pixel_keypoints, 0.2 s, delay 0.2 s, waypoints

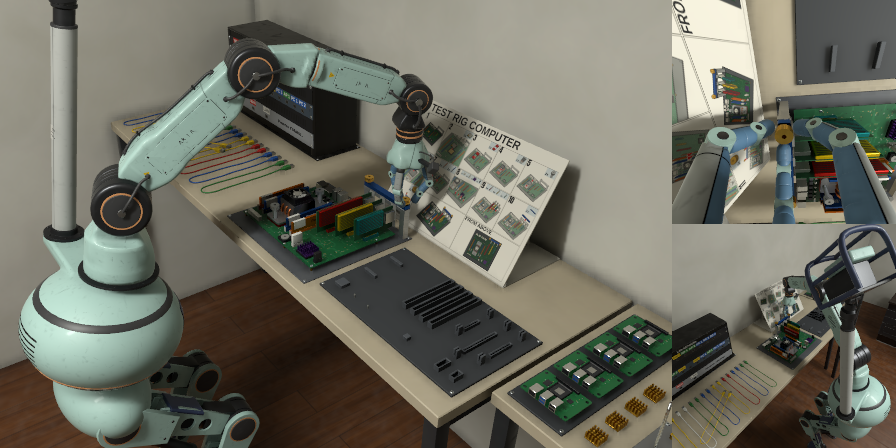R 161 -61 1601, 0 85 52, -100 2 -3, 25, tips 0 -21 147, 18 10 147, -18 10 146. Base. Camera 891, 0 -85 -52

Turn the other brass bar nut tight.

R571388500573459500563459500t500509498i488494496m511494497 B500500500
